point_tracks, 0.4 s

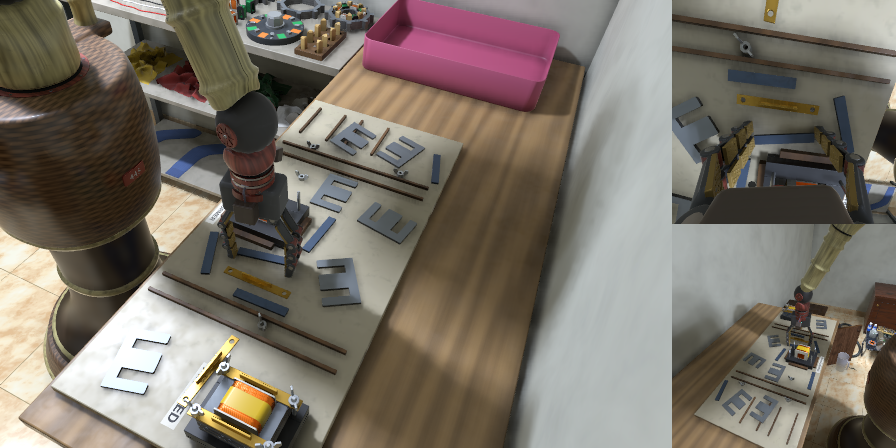R -129 56 856, -4 69 72, -97 -20 14, 95. Base. Camera 692, 4 -69 -72
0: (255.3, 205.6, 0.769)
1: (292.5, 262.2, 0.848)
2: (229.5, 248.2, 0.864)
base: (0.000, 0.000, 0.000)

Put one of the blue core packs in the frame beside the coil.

0: (250.8, 188.0, 0.752)
1: (285.7, 247.5, 0.831)
2: (228.2, 233.2, 0.848)
